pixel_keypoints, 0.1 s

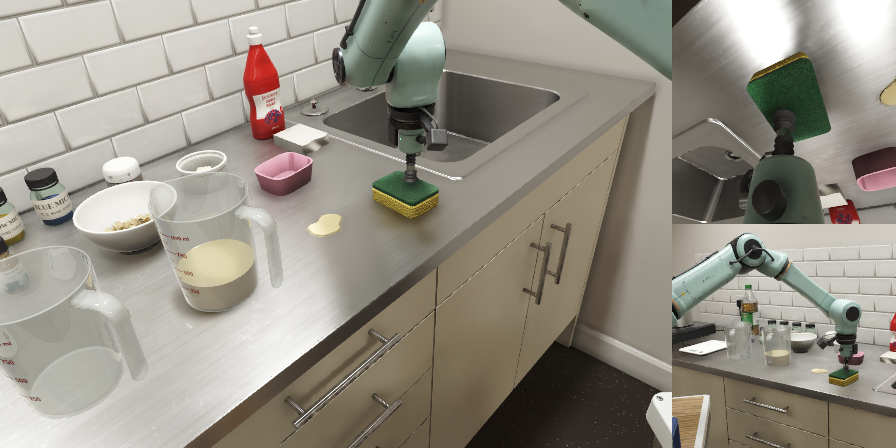R 120 -72 826, 7 83 55, -87 32 -37, 40. Camera 443, -7 -83 -55

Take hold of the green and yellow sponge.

R572340510587437507556451512
